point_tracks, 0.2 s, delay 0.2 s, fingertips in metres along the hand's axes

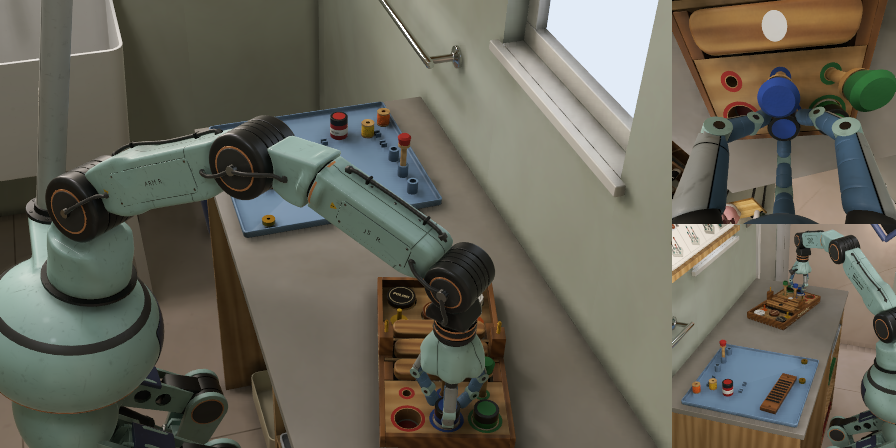R 166 269 1490, 1 79 62, 81 35 -46, 32, tips 0 -24 146, 21 12 146, -22 13 146. Base. Camera 1189, 0 -79 -61
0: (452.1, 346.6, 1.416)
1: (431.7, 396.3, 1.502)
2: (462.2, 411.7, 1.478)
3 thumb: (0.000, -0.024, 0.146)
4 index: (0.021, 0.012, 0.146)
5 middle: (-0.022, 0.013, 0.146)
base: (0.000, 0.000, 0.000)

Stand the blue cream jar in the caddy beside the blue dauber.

0: (451.7, 349.1, 1.420)
1: (431.8, 398.7, 1.506)
2: (461.3, 413.7, 1.482)
